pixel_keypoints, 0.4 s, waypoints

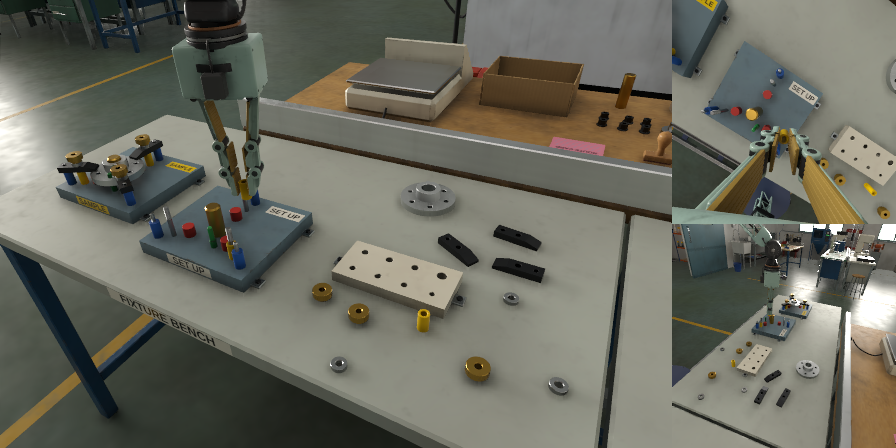R -164 -78 833, 5 82 57, 100 1 -10, 18. Base. Camera 579, -5 -81 -58

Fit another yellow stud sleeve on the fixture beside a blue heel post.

R390313596394401593408404588 B500500500
